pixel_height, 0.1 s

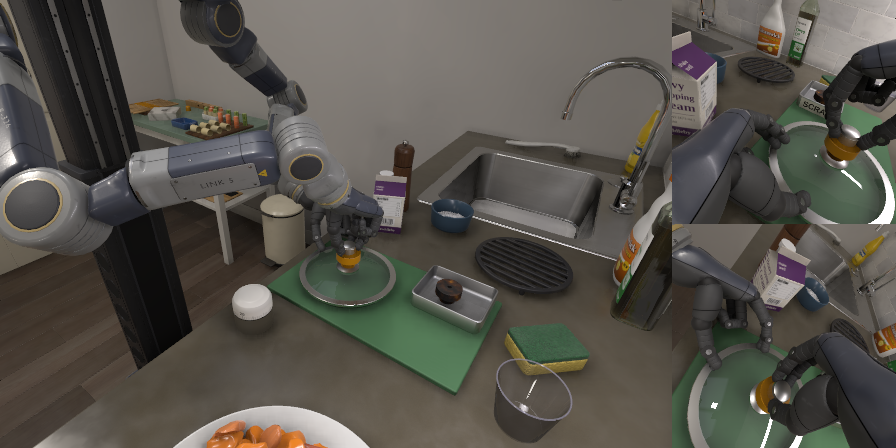R 28 376 554, 0 100 0, 72 0 70, 18, tips 15 30 124, 24 63 126, 6 64 125, -9 40 59, -21 40 53. L 14 424 628, 16 61 -78, -99 9 -13, 60, tips 19 -11 125, 24 -85 126, 9 -86 124, -9 -40 65, -21 -39 59. Base. Camera 461, 1 52 86, 100 -2 0

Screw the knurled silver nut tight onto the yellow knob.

R347244084500551500485t502515496i498491498m500491497r499501499l500501499 L339245030501499501502t496502500i500500500m497500501r500500500l500500500 B500500500
